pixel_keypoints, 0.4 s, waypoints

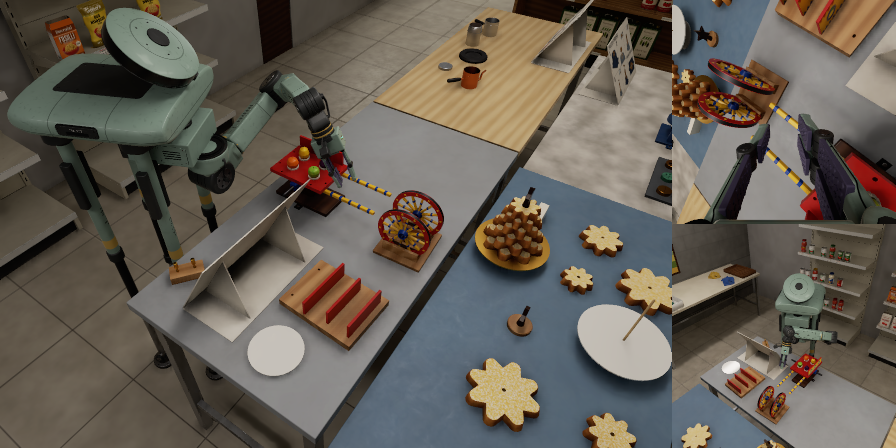R 28 -140 1434, 41 75 51, -91 29 31, 34. Base. Camera 1140, 0 -71 -70

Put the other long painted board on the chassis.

R494418452521469445504473453 B500500500
